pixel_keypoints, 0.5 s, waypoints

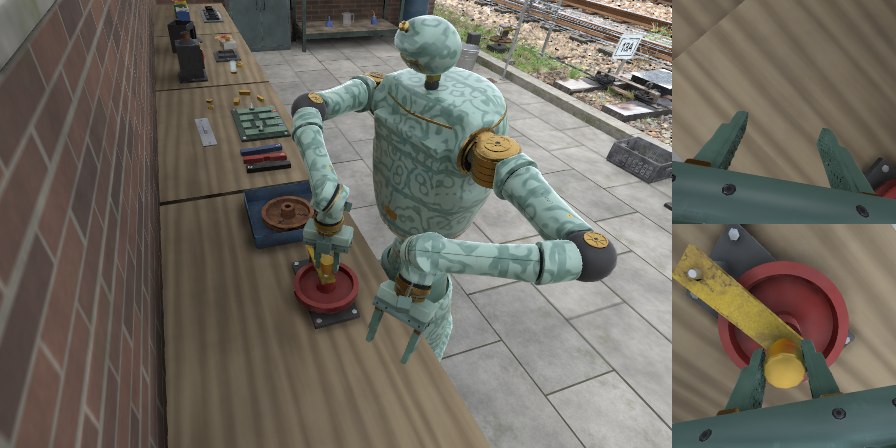R -22 102 1034, -4 77 63, 96 20 -19, 35. L 106 246 832, -30 91 29, -80 -40 45, 72. Base. Camera 842, 4 -78 -63

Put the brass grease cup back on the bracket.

R492508506482559505499566507 L571604500 B500500500
